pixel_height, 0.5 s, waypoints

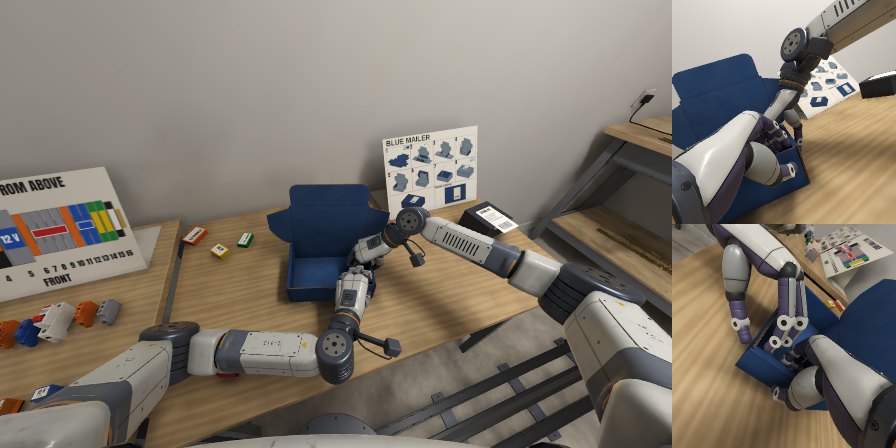R 89 582 380, -1 100 1, -100 -1 -9, 23, tips 16 28 124, 21 66 125, 4 66 125, -12 67 122, -27 69 109. L 86 546 311, 37 74 55, 0 60 -80, 25, tips 15 -26 125, 21 -65 124, 4 -68 125, -12 -68 122, -27 -70 109. Base. Head 0 45. Camera 616, 0 71 71, 100 0 0

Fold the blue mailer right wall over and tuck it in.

R364270034499505502502t499499500i500502500m500501500r500501500l500501500 L367286063495500503483t500500499i500521493m500500500r500500500l500501500 B500500500
